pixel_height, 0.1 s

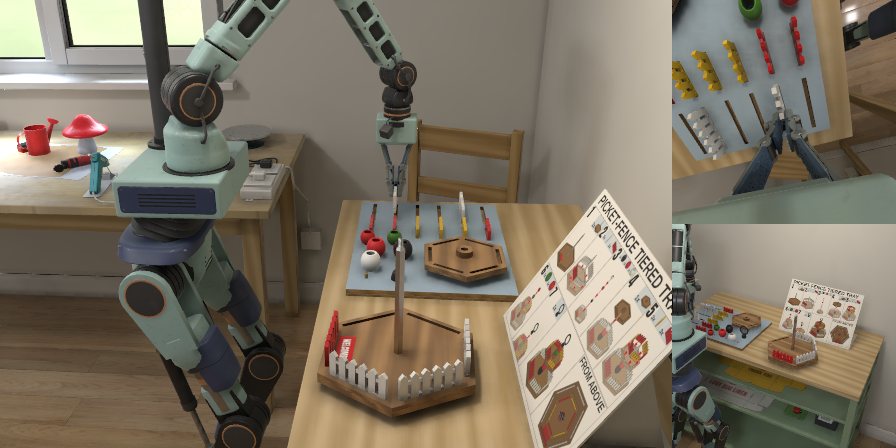R 136 616 1577, 0 100 0, -99 0 12, 6. Base. Camera 701, -1 41 91, 100 2 0

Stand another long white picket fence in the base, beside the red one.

R392178121500508500494 B500500500
